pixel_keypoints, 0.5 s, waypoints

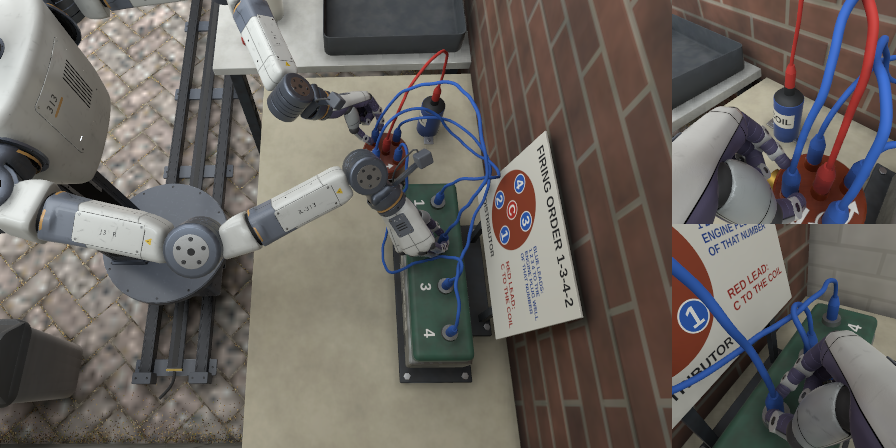R 206 28 913, 64 16 76, 21 91 -36, 2, tips 15 34 124, 16 59 125, 7 43 70, -10 40 62, -21 39 56. L 85 -202 1022, 53 61 59, -57 77 -28, 14, tips 15 -26 124, 15 -67 125, 7 -43 74, -10 -40 66, -21 -39 60. Base. Camera 1031, -3 -36 -93

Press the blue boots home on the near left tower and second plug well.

R572505496601513495605525498t504528488i505473487m500500495r500501495l500501496 L509300500532373499542352501t500500500i500500500m500500500r500500500l500500500 B500500500
